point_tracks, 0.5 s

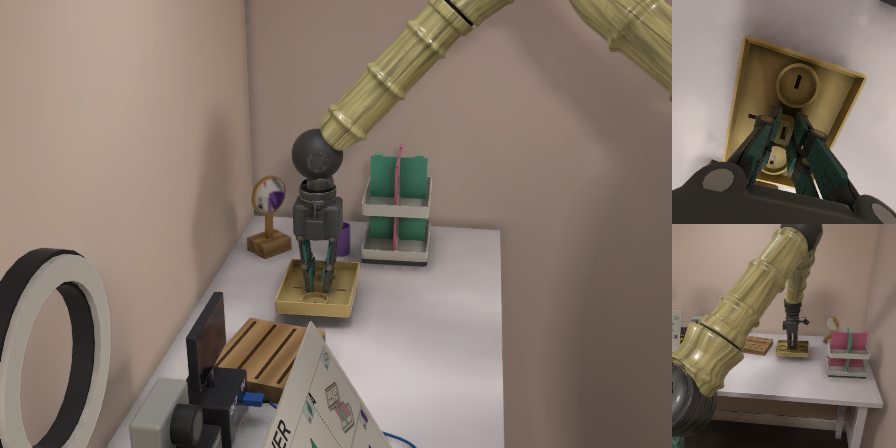R -30 95 1569, 0 92 40, 99 5 -12, 18. Base. Camera 765, 0 -92 -40
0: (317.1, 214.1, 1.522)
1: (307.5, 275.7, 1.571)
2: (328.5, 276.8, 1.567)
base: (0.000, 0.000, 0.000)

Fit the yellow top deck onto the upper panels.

0: (323.8, 144.3, 1.489)
1: (318.7, 209.6, 1.538)
2: (330.1, 210.1, 1.535)
